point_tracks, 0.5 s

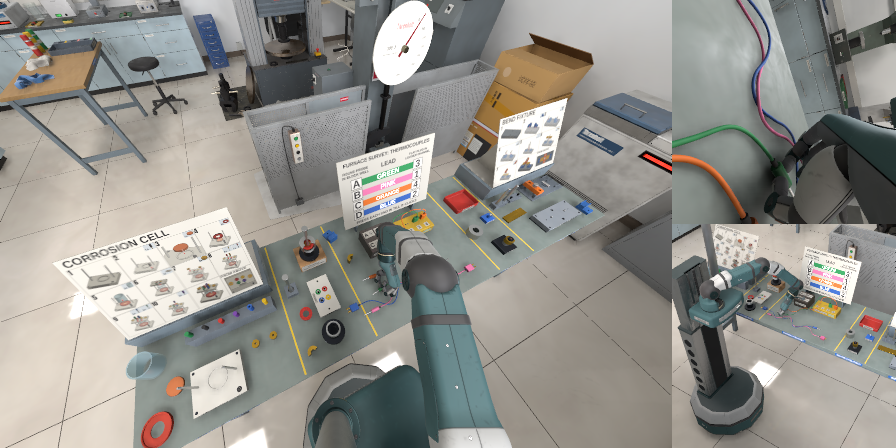R 170 253 857, -39 71 59, 52 70 -49, 1, tips 18 34 106, 18 58 108, 6 43 68. Base. Head 65 55. Camera 848, 0 -57 -82
0: (396.6, 270.9, 0.787)
1: (377.6, 286.8, 0.863)
2: (381.1, 291.5, 0.852)
3: (0.018, 0.034, 0.106)
4: (0.018, 0.058, 0.108)
5: (0.006, 0.043, 0.068)
base: (0.000, 0.000, 0.000)
head: (1.135, 0.960)

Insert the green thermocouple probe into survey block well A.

0: (400.3, 264.7, 0.745)
1: (380.1, 282.1, 0.821)
2: (383.5, 286.7, 0.811)
3: (0.018, 0.041, 0.103)
4: (0.020, 0.050, 0.103)
5: (0.006, 0.043, 0.064)
